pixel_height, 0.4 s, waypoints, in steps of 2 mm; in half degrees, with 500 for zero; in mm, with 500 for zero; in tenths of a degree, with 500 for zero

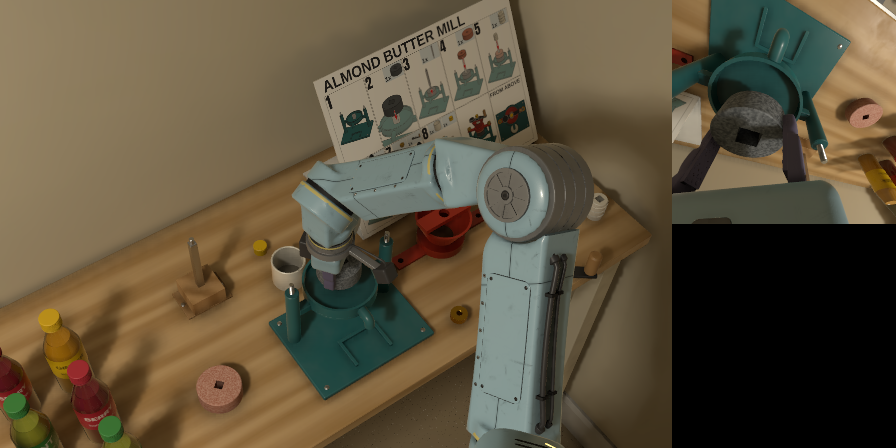R 0 1109 767, 1 100 0, -33 0 -94, 69. Base. Camera 2062, 1 79 62, 100 -1 0

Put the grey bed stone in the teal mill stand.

R331281472501501500491 B500500500
